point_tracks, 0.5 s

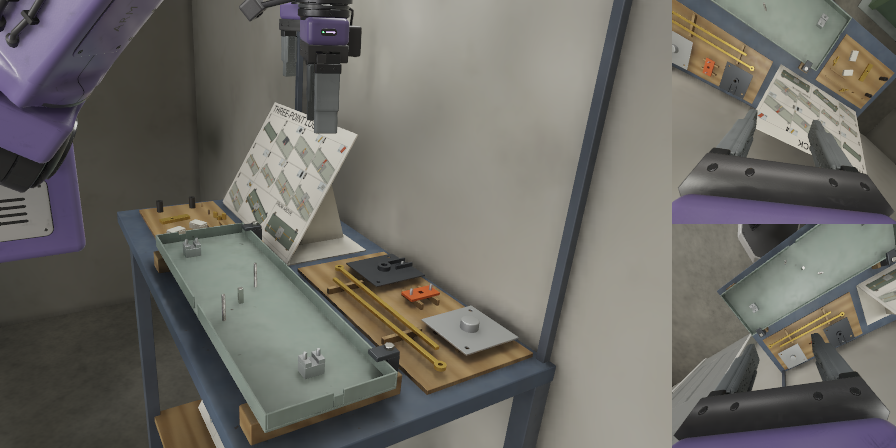R -19 -140 704, -3 93 38, -16 -38 91, 74. L -60 -291 1024, -5 93 36, -76 -27 60, 72. Base. Camera 483, 5 -93 -36
0: (322.5, 18.7, 0.659)
1: (325.3, 123.6, 0.661)
2: (315.8, 109.7, 0.747)
10: (305.6, 3.4, 0.981)
11: (287.0, 68.7, 1.052)
12: (321.6, 73.6, 0.997)
base: (0.000, 0.000, 0.000)

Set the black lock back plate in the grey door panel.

0: (351.9, 110.1, 0.789)
1: (339.0, 190.3, 0.825)
2: (364.2, 181.5, 0.857)
10: (260.3, 59.1, 1.070)
11: (248.6, 119.3, 1.106)
12: (272.2, 119.3, 1.119)
